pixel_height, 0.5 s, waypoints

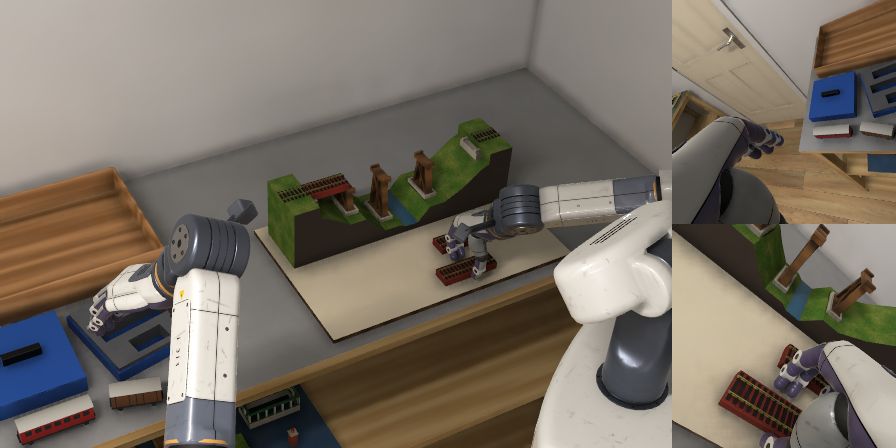R 269 1343 1500, 0 100 0, -47 0 88, 43, tips 15 18 124, 24 76 125, 6 77 125, -10 40 66, -21 39 59. L -204 1004 981, 0 100 0, 88 0 -47, 96, tips 15 12 123, 21 -106 124, 4 -106 125, -13 -107 122, -28 -104 102. Base. Camera 1373, 2 64 77, 100 -3 0

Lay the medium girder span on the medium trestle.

R466264024500500500482t500511500i500488500m500487500r500500501l500500500 L151332369 B500500500
